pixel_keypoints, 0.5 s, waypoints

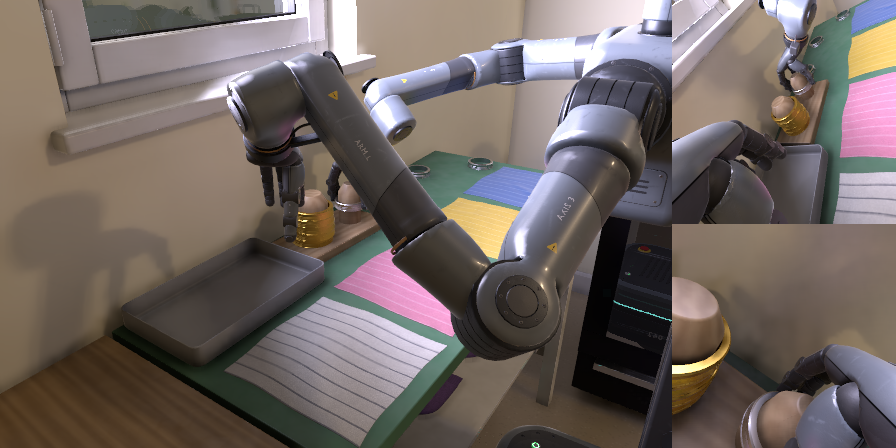R 31 -58 1252, 2 89 45, -74 -28 61, 66, tips 16 5 124, 27 87 125, 6 88 124, -14 43 56. L -66 -14 821, 3 90 44, 5 43 -90, 96, tips 17 13 122, 29 -106 123, 6 -107 125, -18 -107 121. Base. Camera 1344, -3 -90 -43

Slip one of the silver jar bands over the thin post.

R512385500525468504502456497t501508500i500495500m500495500r500500500 L449368500 B500500500
